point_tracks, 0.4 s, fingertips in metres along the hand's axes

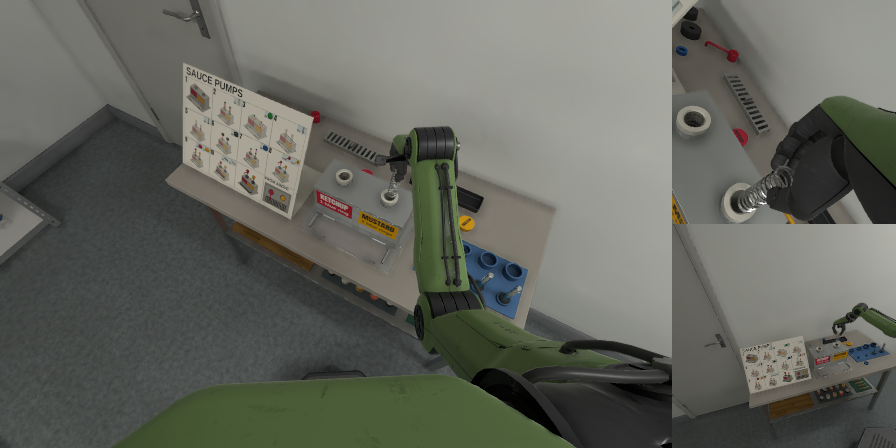R 147 -124 770, 0 50 87, 0 -87 50, 17, tips 15 31 124, 24 62 125, 6 64 125, -10 43 56. Base. Camera 865, 0 -50 -87
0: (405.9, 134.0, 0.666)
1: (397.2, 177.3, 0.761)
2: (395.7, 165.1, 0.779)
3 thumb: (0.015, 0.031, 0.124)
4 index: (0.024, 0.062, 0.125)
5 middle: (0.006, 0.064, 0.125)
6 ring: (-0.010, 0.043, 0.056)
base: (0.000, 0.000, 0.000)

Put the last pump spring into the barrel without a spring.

0: (403.6, 135.8, 0.673)
1: (394.7, 175.9, 0.771)
2: (393.9, 168.8, 0.782)
3 thumb: (0.016, 0.051, 0.117)
4 index: (0.022, 0.054, 0.122)
5 middle: (0.006, 0.053, 0.120)
